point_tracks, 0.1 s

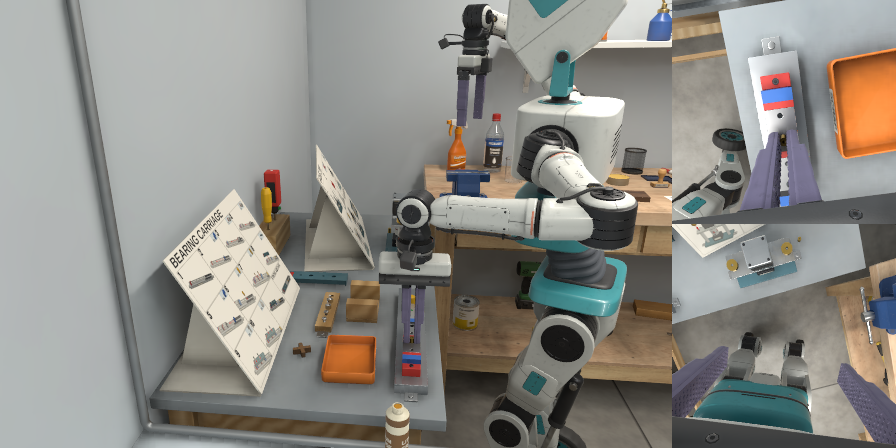R 368 -292 1462, 2 94 34, 52 -30 80, 128. L 147 216 1034, 2 94 34, -99 -3 13, 8. Base. Camera 623, -2 -94 -34
0: (472.2, 71.5, 1.421)
1: (459.9, 120.8, 1.403)
2: (477.4, 113.2, 1.521)
10: (412.9, 278.2, 0.993)
11: (403.6, 333.7, 1.036)
12: (418.2, 334.5, 1.032)
base: (0.000, 0.000, 0.000)

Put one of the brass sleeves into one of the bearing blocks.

10: (412.9, 278.1, 0.993)
11: (399.2, 333.4, 1.037)
12: (422.7, 334.6, 1.031)
